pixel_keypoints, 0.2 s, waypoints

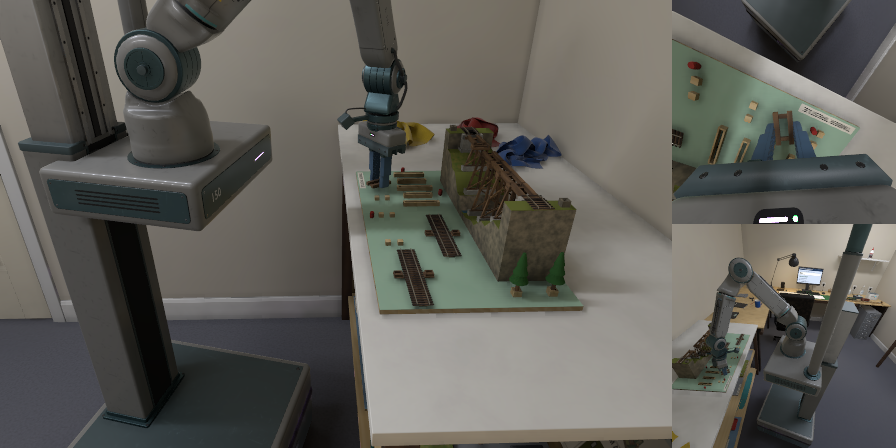R 97 -99 1048, 1 88 47, -53 -40 75, 25. Base. Camera 440, 0 -88 -47

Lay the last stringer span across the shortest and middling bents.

R547321477550407481539399477 B500500500
